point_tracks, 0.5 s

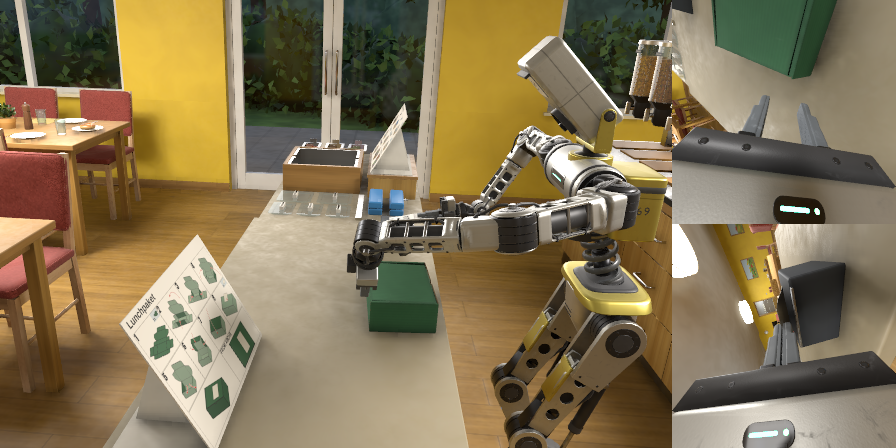R 300 -27 2034, -99 12 5, 13 93 34, 0. L 69 143 1383, -1 55 83, -3 83 -55, 40. Base. Camera 762, 3 -94 -34
0: (453.9, 211.4, 2.028)
1: (419.7, 212.8, 2.031)
2: (420.1, 218.1, 2.037)
10: (366.5, 257.2, 1.283)
11: (363.6, 293.6, 1.366)
12: (363.6, 271.3, 1.399)
base: (0.000, 0.000, 0.000)

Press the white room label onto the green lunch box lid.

0: (458.7, 201.5, 1.954)
1: (423.2, 203.1, 1.957)
2: (423.6, 208.8, 1.964)
10: (378.1, 224.5, 1.395)
11: (375.5, 269.5, 1.445)
12: (374.7, 253.8, 1.492)
